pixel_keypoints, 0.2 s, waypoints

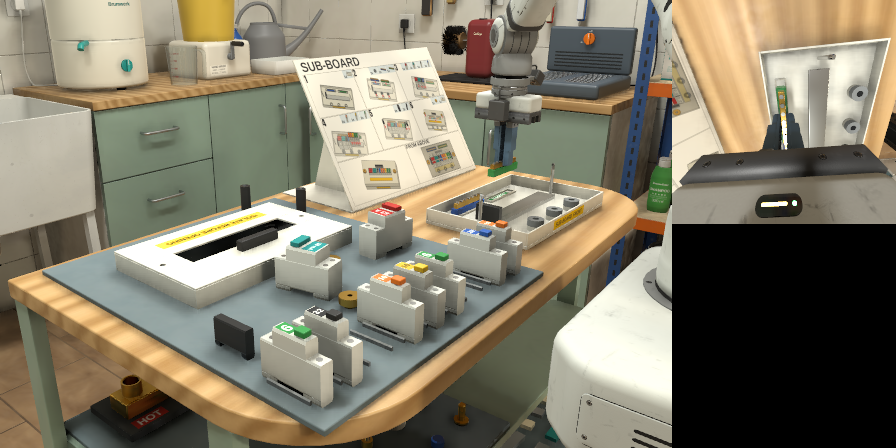R 318 -124 1200, 0 94 33, 73 22 -64, 7. Base. Camera 373, -1 -94 -34

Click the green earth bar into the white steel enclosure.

R670319505660411503670414507 B500500500
